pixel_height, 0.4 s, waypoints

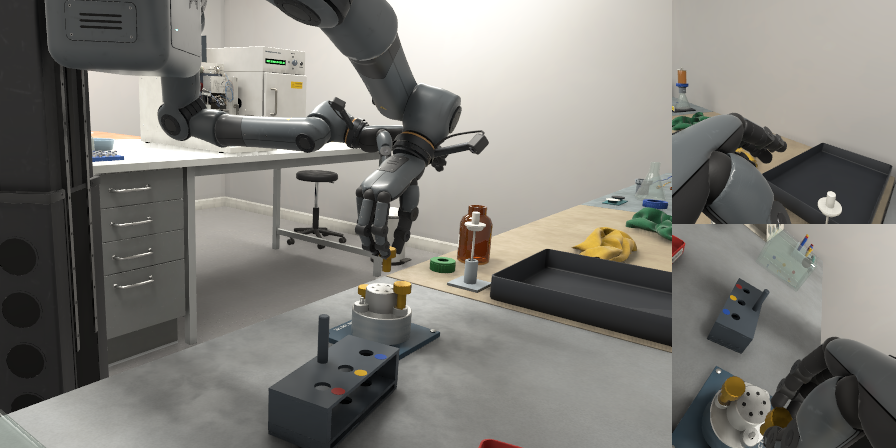R 86 206 812, 0 100 0, -74 0 -67, 17, tips 17 30 123, 25 63 124, 6 63 124, -13 41 62. L 163 122 1130, 45 64 -63, -89 32 -32, 96, tips 17 13 122, 29 -106 123, 6 -107 125, -18 -107 121. Base. Camera 337, 1 21 98, 100 -4 0

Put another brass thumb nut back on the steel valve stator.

R387252120500491500486t500507498i500497499m500495498r500501496 L415165216 B500500500
